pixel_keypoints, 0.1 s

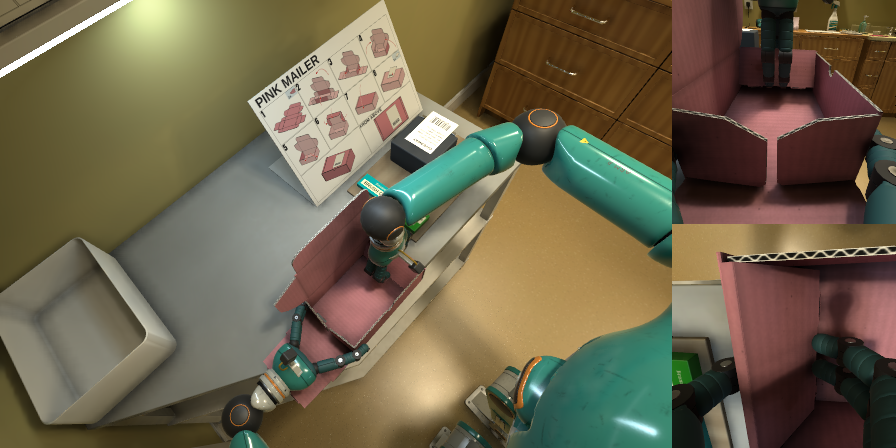R 120 80 801, 19 38 90, -66 73 -17, 43, tips 0 -30 145, 12 30 146, -12 30 146. L 1 208 746, 71 -57 40, 70 60 -39, 126, tips 0 70 147, 12 -89 139, -12 -89 139. Base. Camera 792, -10 -46 -88

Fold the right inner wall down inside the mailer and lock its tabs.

R548532512563539509547567515t500505499i500496499m500496499 L455715500526690500476614500t500496501i500503502m500502501 B500500500
